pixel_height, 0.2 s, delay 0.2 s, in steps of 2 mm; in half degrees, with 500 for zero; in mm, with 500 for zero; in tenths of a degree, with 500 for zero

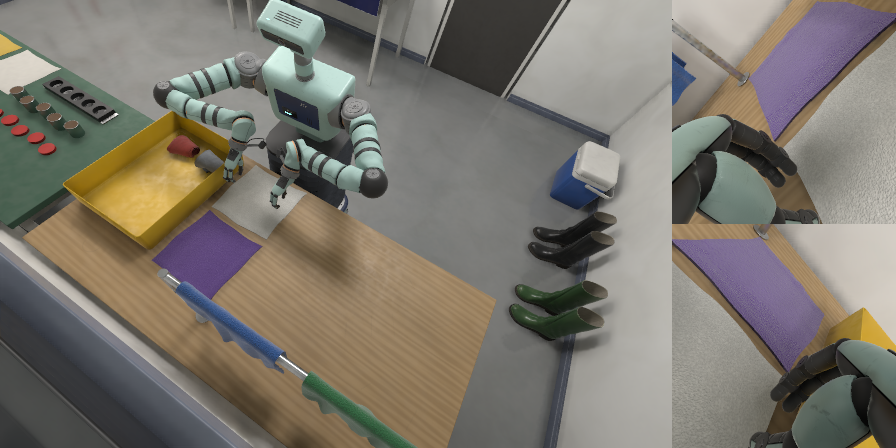R -285 943 764, 0 100 0, -52 0 -86, 28, tips 13 19 104, 18 59 105, 3 60 105. L -114 946 668, 0 100 0, 51 0 86, 30, tips 13 -18 104, 18 -61 105, 3 -61 105. Base. Camera 1832, 8 85 52, 100 -10 0

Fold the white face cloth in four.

R238180428500500500502t500499500i500501500m500501500 L279203428500500500501t500500500i500500500m500499500 B500500500
